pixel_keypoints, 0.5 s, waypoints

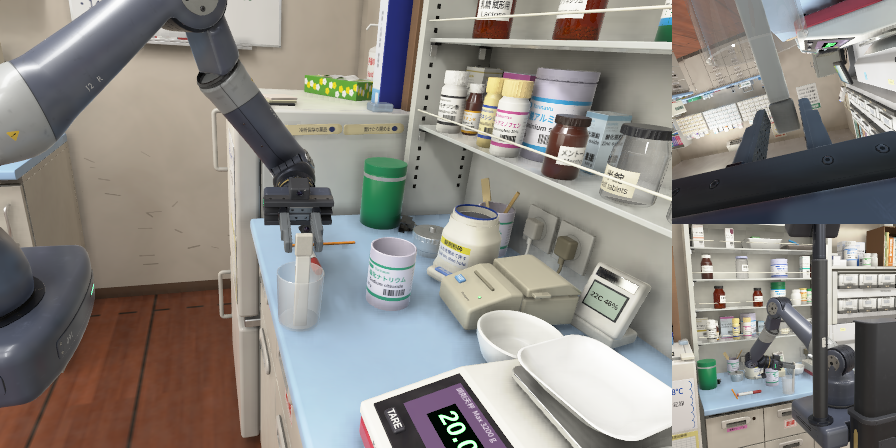R -48 27 654, 15 59 -79, 98 -1 18, 34. Camera 425, 6 -92 -38

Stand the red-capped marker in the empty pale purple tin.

R461403542444475568489476573
